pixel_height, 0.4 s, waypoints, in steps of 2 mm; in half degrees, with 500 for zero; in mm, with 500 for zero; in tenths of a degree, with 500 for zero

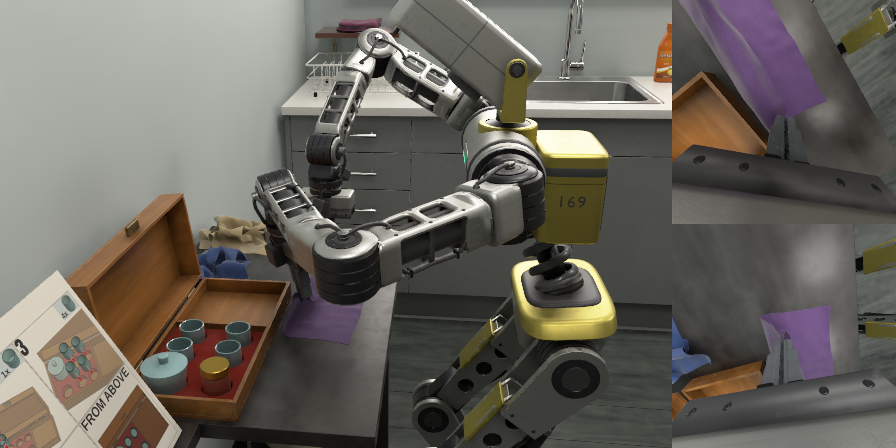R -32 582 1290, 0 100 0, 98 0 -22, 2. L -73 582 1100, 17 98 11, 54 0 -84, 2. Base. Camera 1452, -1 38 92, 100 3 0

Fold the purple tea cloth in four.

R339254426500501500498 L318299425500500500498 B500500500
